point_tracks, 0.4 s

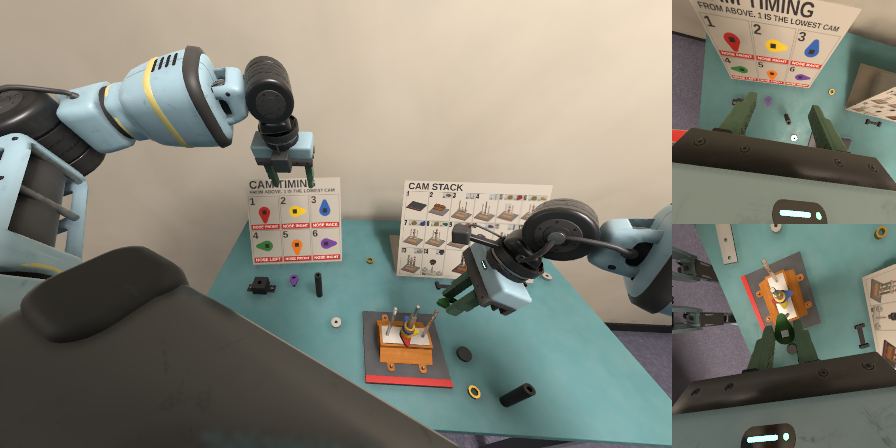R 223 147 429, -34 68 65, 18 -63 76, 26. L -99 -99 521, 1 49 87, 100 3 -3, 70. Base. Camera 597, 0 -76 -65
0: (503.1, 264.8, 0.351)
1: (454.2, 311.0, 0.412)
2: (449.0, 289.8, 0.446)
10: (280.9, 138.1, 0.416)
11: (311.6, 181.0, 0.520)
12: (273.2, 180.1, 0.522)
base: (0.000, 0.000, 0.000)

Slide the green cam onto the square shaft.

0: (486.2, 268.1, 0.347)
1: (440.8, 315.9, 0.405)
2: (434.4, 295.7, 0.436)
10: (280.8, 138.0, 0.416)
11: (311.6, 181.0, 0.519)
12: (273.1, 180.0, 0.522)
